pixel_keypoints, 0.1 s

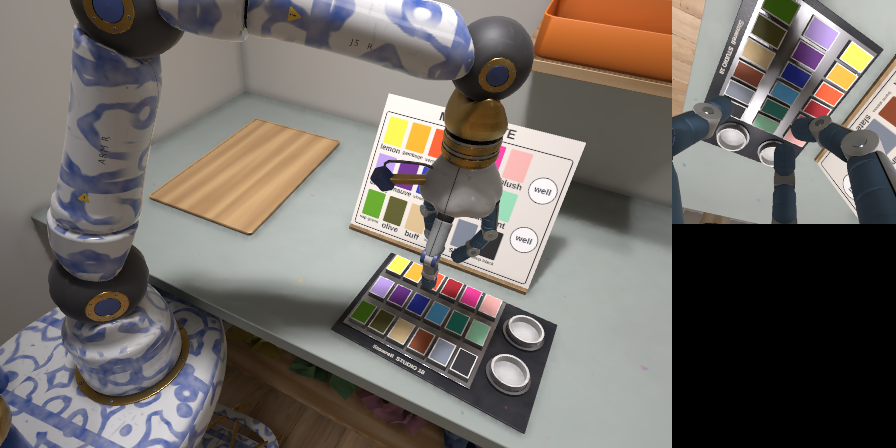R 142 37 579, 0 75 66, 54 -56 63, 39, tips 0 -52 147, 13 8 147, -13 8 146. Base. Camera 540, 4 -77 -64

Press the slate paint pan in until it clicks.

R621378466592524463612483472t500500500i500500500m500500500
